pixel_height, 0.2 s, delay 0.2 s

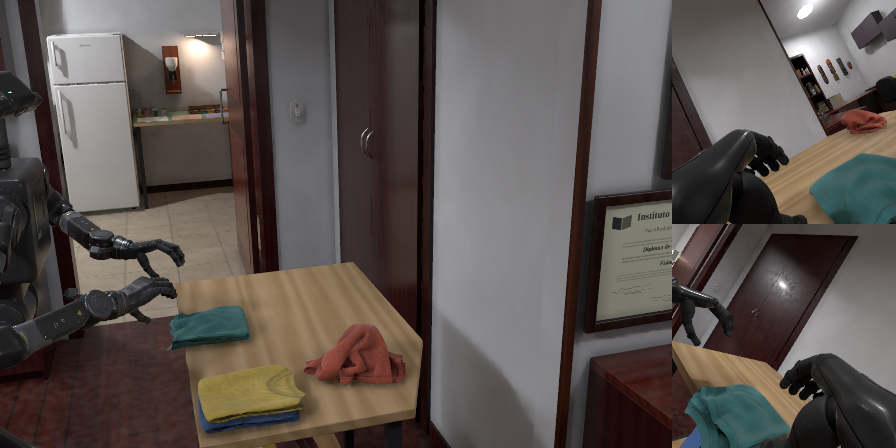R -461 690 1586, 26 75 60, 47 -65 60, 61, tips 15 9 124, 21 85 126, 4 85 125, -13 85 121, -27 87 109. L -491 703 1860, 67 70 -25, -73 68 -2, 60, tips 15 -9 125, 21 -84 126, 4 -85 125, -13 -85 122, -28 -87 109. Base. Camera 834, -1 30 96, 100 3 0

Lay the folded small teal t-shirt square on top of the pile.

R154315111521523486500t500499500i500500500m500500500r500500500 L161285099499491478501t500500500i500500500m500500500r500500500l500500501 B500500500
